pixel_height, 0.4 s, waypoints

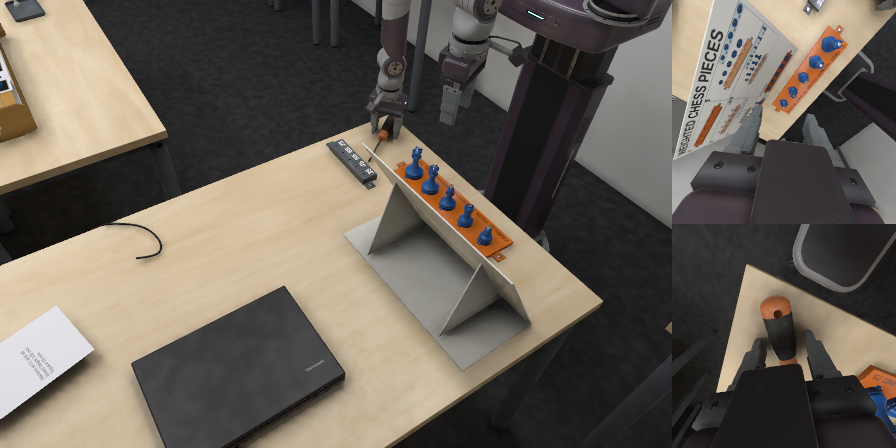R 148 928 1192, 1 100 1, 92 -1 -40, 56. L 236 597 836, 1 100 0, 56 0 83, 59. Base. Camera 942, 0 75 67, 100 0 0

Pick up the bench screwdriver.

R385130014500499500460 L455107345500499500500 B500501500
